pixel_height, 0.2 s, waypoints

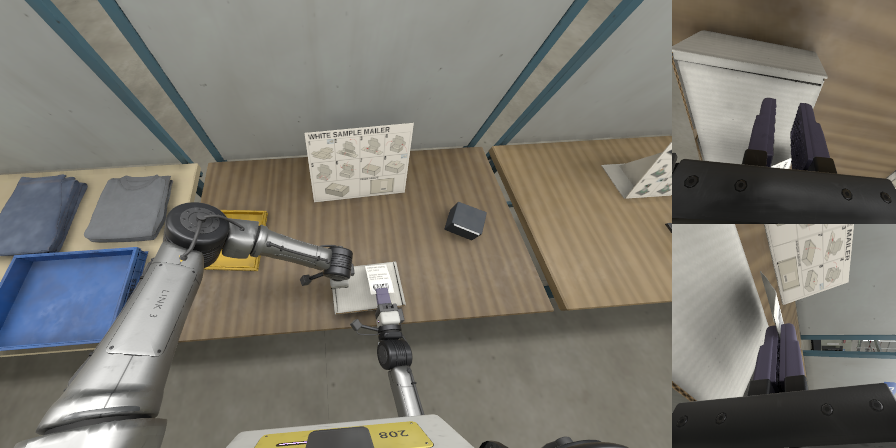R 149 751 92, -8 21 98, -2 -98 21, 0. L 7 754 144, 0 100 0, -11 0 99, 18. Base. Head -4 66. Camera 893, 0 91 41, 100 0 0

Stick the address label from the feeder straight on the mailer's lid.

R374297112500499500499 L361272139501500500500 B500500500 E503500
